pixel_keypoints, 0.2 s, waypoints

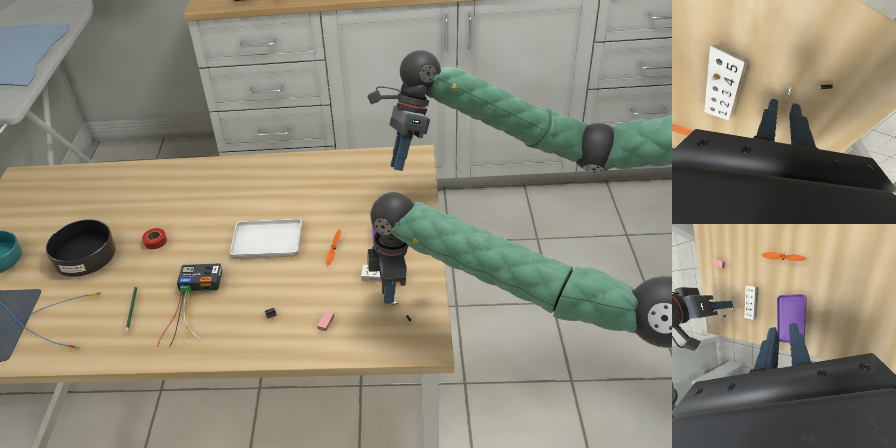R 138 -135 1676, -21 94 27, -19 -31 93, 16. L 109 144 1560, -1 77 64, 9 64 -77, 18. Camera 1952, -10 -76 -64

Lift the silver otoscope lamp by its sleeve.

L555538500553612500551593500
